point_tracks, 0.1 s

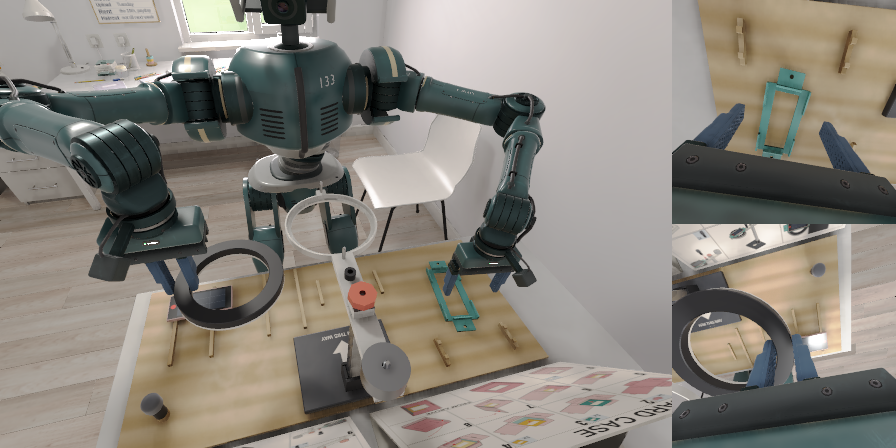R -227 86 464, -2 74 67, -97 14 -18, 22. L 292 137 684, -1 74 67, -100 5 -8, 96. Base. Camera 659, 1 -74 -67
0: (149.5, 220.3, 0.384)
1: (195.3, 279.2, 0.468)
2: (165.0, 284.3, 0.460)
10: (489.0, 248.0, 0.604)
11: (444.3, 288.1, 0.680)
12: (496.1, 284.4, 0.689)
base: (0.000, 0.000, 0.000)

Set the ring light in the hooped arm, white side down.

0: (172.7, 184.1, 0.383)
1: (206.8, 250.6, 0.466)
2: (192.4, 252.8, 0.462)
10: (483.7, 249.2, 0.617)
11: (440.3, 288.5, 0.693)
12: (491.2, 284.9, 0.702)
